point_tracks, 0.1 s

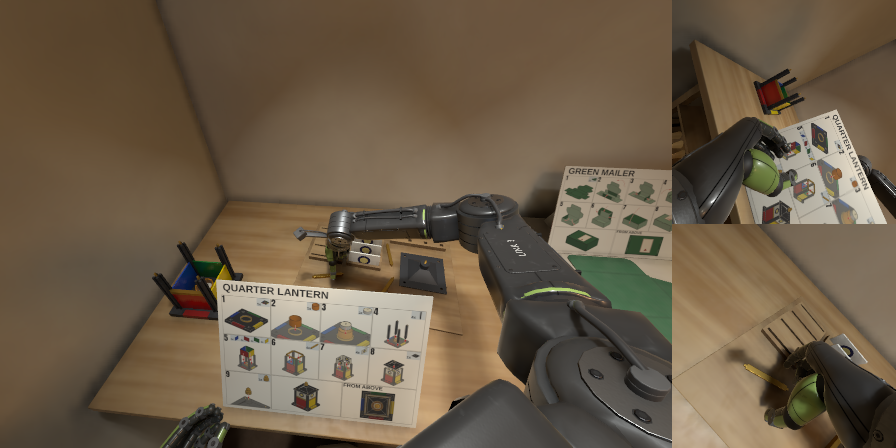R -11 133 779, -2 89 46, -6 -46 88, 45, tips 15 6 124, 15 89 125, 6 44 74, -10 40 67, -21 39 60. L -203 332 423, 62 -58 53, 74 21 -63, 26, tips 15 -27 124, 21 -67 125, 4 -67 126, -12 -68 122, -27 -70 109. Base. Camera 680, 0 -75 -67
0: (332.0, 232.3, 0.723)
1: (332.0, 272.9, 0.750)
2: (330.9, 259.8, 0.808)
3: (0.015, 0.006, 0.124)
4: (0.015, 0.089, 0.125)
5: (0.006, 0.044, 0.074)
6: (-0.010, 0.040, 0.067)
7: (-0.021, 0.039, 0.060)
10: (140.5, 505.5, 0.359)
11: (220.1, 431.3, 0.408)
12: (208.1, 411.9, 0.437)
13: (0.015, -0.027, 0.124)
14: (0.021, -0.067, 0.125)
15: (0.004, -0.067, 0.126)
16: (-0.012, -0.068, 0.122)
17: (-0.027, -0.070, 0.109)
base: (0.000, 0.000, 0.000)

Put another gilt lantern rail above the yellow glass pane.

0: (340.4, 233.7, 0.712)
1: (341.1, 272.6, 0.749)
2: (337.7, 262.5, 0.792)
3: (0.015, 0.019, 0.124)
4: (0.015, 0.077, 0.125)
10: (140.6, 505.5, 0.359)
11: (220.2, 431.2, 0.408)
12: (208.2, 411.9, 0.437)
14: (0.021, -0.067, 0.126)
16: (-0.012, -0.067, 0.122)
